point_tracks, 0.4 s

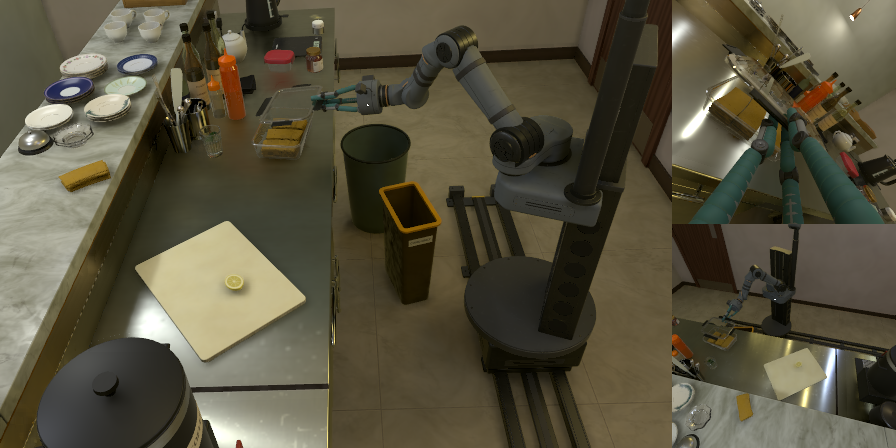R -60 -369 1783, -97 4 25, -19 -79 -58, 16. Base. Camera 1807, -5 -75 -66
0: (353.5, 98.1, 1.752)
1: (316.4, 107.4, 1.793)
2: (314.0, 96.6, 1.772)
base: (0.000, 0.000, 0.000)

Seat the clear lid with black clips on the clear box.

0: (343.3, 102.8, 1.750)
1: (306.2, 110.1, 1.789)
2: (304.5, 104.4, 1.776)
